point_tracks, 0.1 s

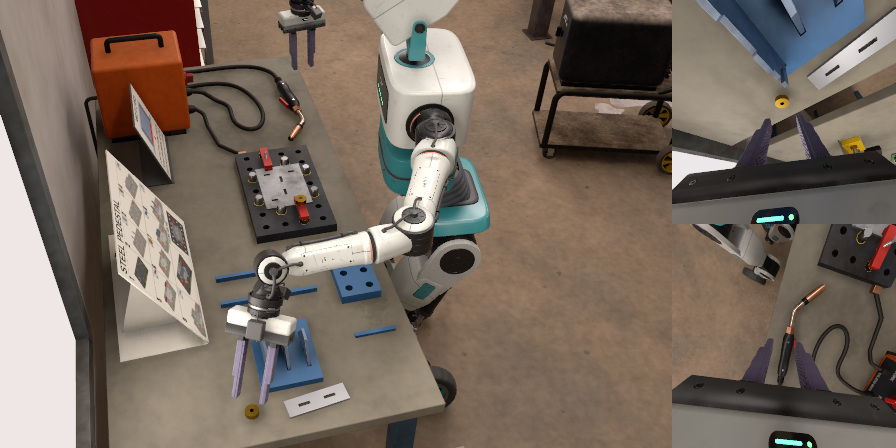R -100 -481 2242, -1 75 66, -92 25 -30, 40. L -170 336 1482, -17 98 13, 96 19 -19, 46. Base. Camera 1308, 2 -75 -66
0: (300.9, 25.2, 2.162)
1: (310.9, 60.4, 2.251)
2: (292.2, 64.1, 2.232)
10: (258.5, 334.8, 1.467)
11: (265.1, 396.7, 1.476)
12: (233.7, 389.1, 1.488)
base: (0.000, 0.000, 0.000)

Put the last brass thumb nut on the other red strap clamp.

0: (300.9, 25.2, 2.162)
1: (310.8, 60.4, 2.251)
2: (292.2, 64.1, 2.232)
10: (258.4, 334.8, 1.467)
11: (265.0, 396.8, 1.476)
12: (233.6, 389.1, 1.489)
